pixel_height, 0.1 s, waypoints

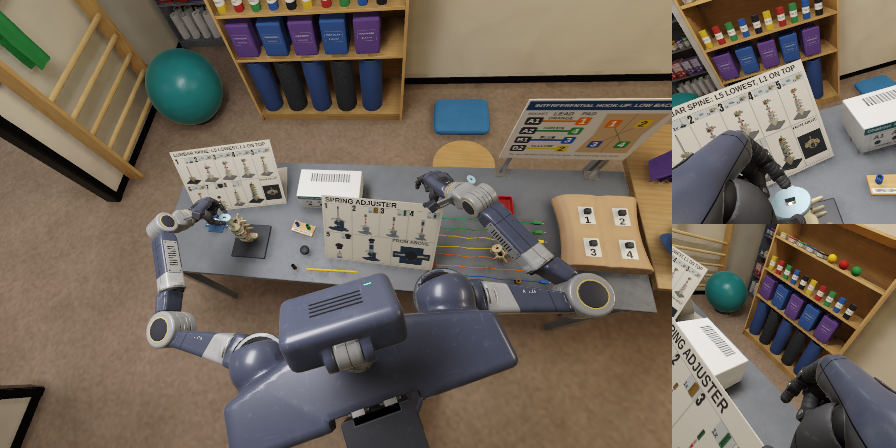R 141 961 503, -30 95 7, -31 -17 94, 30, tips 15 16 125, 15 78 126, 7 43 74, -10 40 66, -22 39 59. L -543 1025 502, 37 93 1, 3 0 -100, 17, tips 15 -22 124, 15 -65 125, 7 -43 67, -10 -41 60, -22 -40 55. Base. Camera 1305, -12 91 40, 99 14 0

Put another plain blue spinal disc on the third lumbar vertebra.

R421194344500501501501t500500500m500500500r500500500l500500500 L224216268500500500485t501494499i500505499m500500500r500500499l501499499 B500500500
